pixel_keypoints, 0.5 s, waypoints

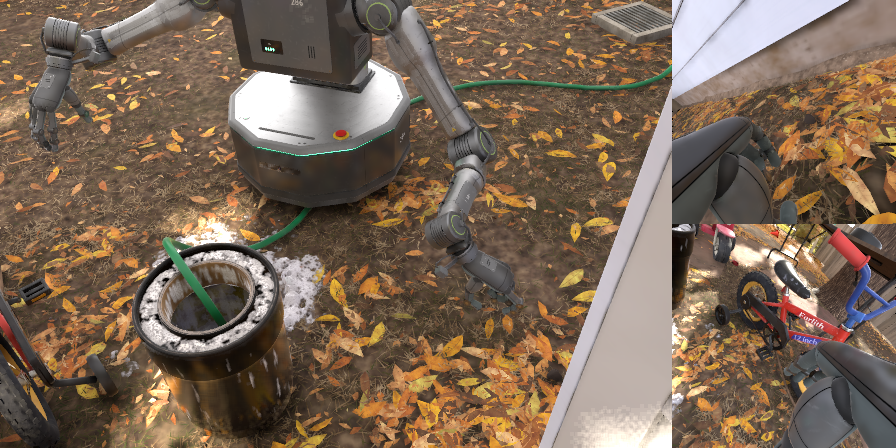R -707 -246 1523, 7 73 68, -40 65 -65, 114, tips 18 -13 147, 25 124 148, 5 125 149, -15 125 145, -33 123 122. L 380 213 1396, 13 80 59, -91 -13 38, 29, tips 19 -23 129, 19 -88 129, 8 -52 88, -12 -48 78, -26 -47 71. Camera 1205, -7 -73 -68

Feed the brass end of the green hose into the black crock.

R217302500252341500217382500 L647514487644582471665586457t500500500i500500500m500500500l500500500
